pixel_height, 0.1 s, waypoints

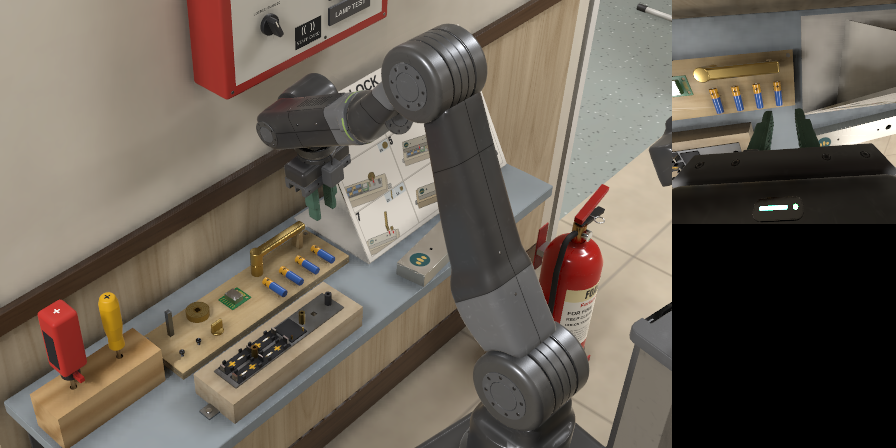R -16 1073 1373, 8 99 9, 67 -12 73, 28. Base. Camera 1204, 0 63 78, 100 -1 0

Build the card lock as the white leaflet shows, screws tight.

R321219101500501500500 B500500500
